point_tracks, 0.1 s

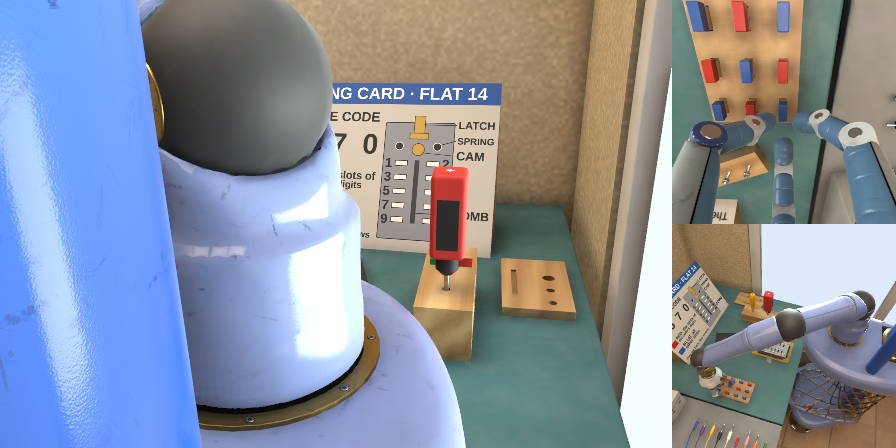R -274 42 981, 4 93 36, -73 -22 65, 18, tips 0 -17 146, 15 9 146, -15 8 147. Base. Camera 1197, -4 -93 -36
0: (149.2, 176.6, 0.937)
1: (167.3, 253.0, 0.968)
2: (153.9, 247.0, 0.993)
3: (0.000, -0.017, 0.146)
4: (0.015, 0.009, 0.146)
5: (-0.015, 0.008, 0.147)
base: (0.000, 0.000, 0.000)

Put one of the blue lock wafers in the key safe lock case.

0: (150.3, 179.3, 0.939)
1: (168.2, 255.4, 0.970)
2: (154.8, 249.3, 0.995)
5: (-0.015, 0.009, 0.147)
